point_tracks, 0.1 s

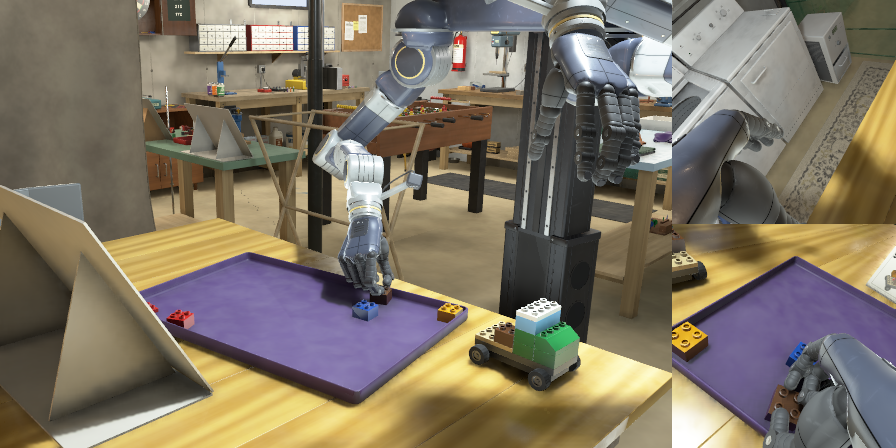R 85 122 1163, 30 94 12, -38 24 -89, 10, tips 18 29 106, 18 65 107, 6 43 72, -10 40 64, -21 39 58. L 245 -70 720, -17 95 25, -19 -28 94, 96, tips 15 12 123, 21 -106 124, 4 -106 125, -13 -107 122, -28 -104 102. Base. Camera 1426, 1 -96 -27
0: (362.8, 227.8, 1.149)
1: (385.9, 289.4, 1.177)
2: (380.5, 295.1, 1.150)
3: (0.018, 0.029, 0.106)
4: (0.018, 0.065, 0.107)
5: (0.006, 0.043, 0.072)
6: (-0.010, 0.040, 0.064)
7: (-0.021, 0.039, 0.058)
10: (589.4, 45.9, 0.690)
11: (535.1, 149.3, 0.775)
12: (589.9, 169.0, 0.665)
13: (0.015, 0.012, 0.123)
14: (0.021, -0.106, 0.124)
15: (0.004, -0.106, 0.125)
16: (-0.013, -0.107, 0.122)
17: (-0.028, -0.104, 0.102)
base: (0.000, 0.000, 0.000)

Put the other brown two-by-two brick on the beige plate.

0: (364.5, 218.6, 1.141)
1: (386.9, 281.7, 1.165)
2: (383.3, 285.3, 1.147)
3: (0.018, 0.032, 0.105)
4: (0.018, 0.061, 0.106)
5: (0.006, 0.043, 0.069)
6: (-0.010, 0.040, 0.061)
7: (-0.020, 0.039, 0.055)
10: (589.5, 45.8, 0.691)
11: (535.2, 149.2, 0.775)
12: (590.0, 168.8, 0.665)
